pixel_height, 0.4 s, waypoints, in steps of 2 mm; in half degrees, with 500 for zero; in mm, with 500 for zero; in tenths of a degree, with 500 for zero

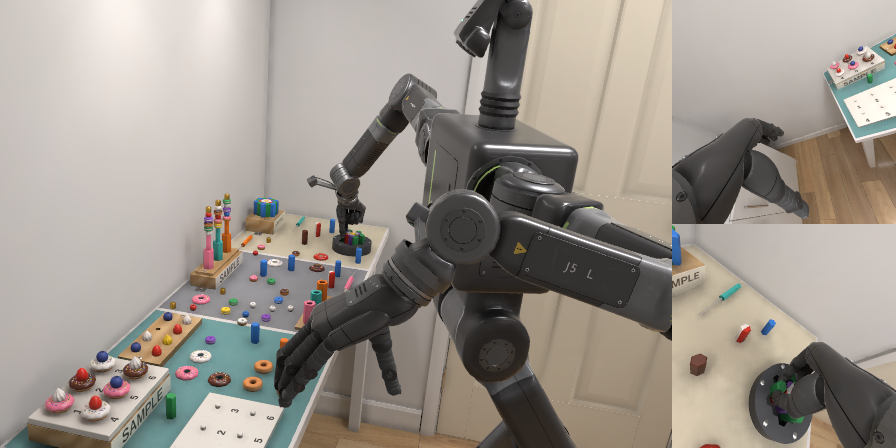R 71 654 1767, -1 100 -2, 28 2 96, 4, tips 15 32 124, 16 59 126, 7 45 63, -10 42 56, -22 41 51. L 32 390 576, 0 100 0, 100 0 8, 96, tips 15 12 123, 21 -106 124, 4 -106 125, -13 -107 122, -28 -104 102. Base. Camera 1503, 2 33 94, 100 -7 0

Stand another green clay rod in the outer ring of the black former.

R343232424500500500496t501509498i502490497m500500500r500500500l500500500 L340383556500500500500 B500500500
